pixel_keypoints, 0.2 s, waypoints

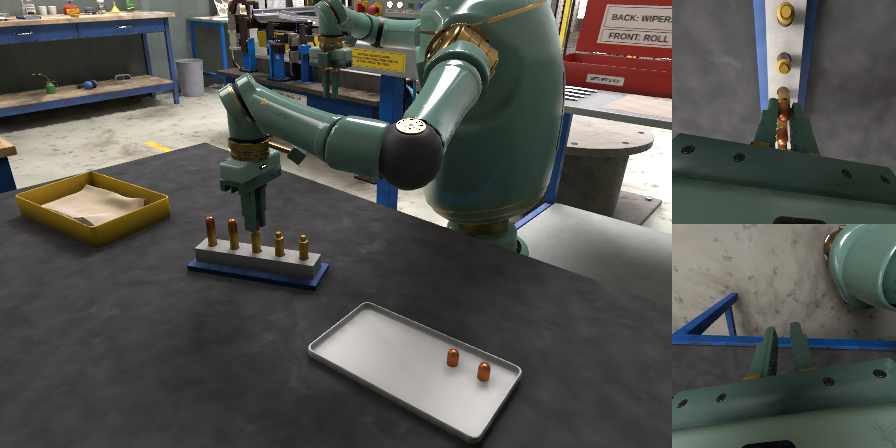R -15 -368 1427, -1 90 44, 88 21 -43, 16. L -143 -2 895, 0 90 43, -47 38 -80, 15. Base. Camera 486, 0 -90 -44

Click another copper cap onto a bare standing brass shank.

R494237500 L414401501415502508422495495 B500500500
